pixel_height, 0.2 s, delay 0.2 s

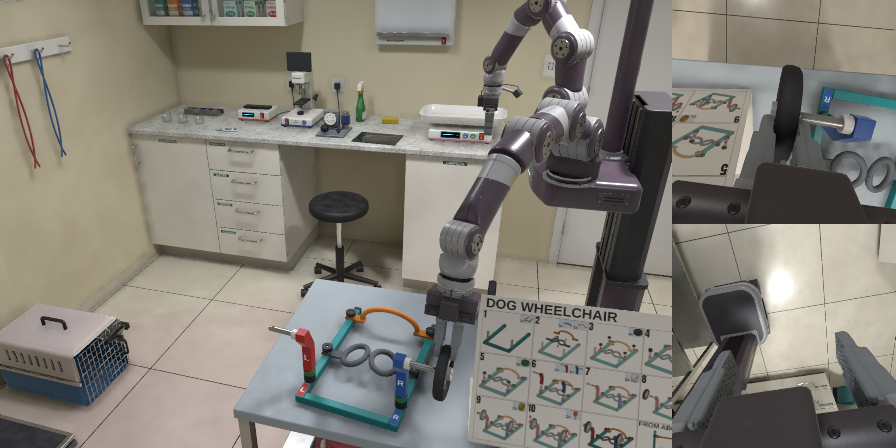R 538 563 1901, 0 100 0, 28 0 96, 94. L 198 689 831, -10 97 -23, -92 0 40, 20. Base. Camera 898, -1 44 90, 100 2 0

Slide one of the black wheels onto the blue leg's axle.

R488127335 L440348210500499500481
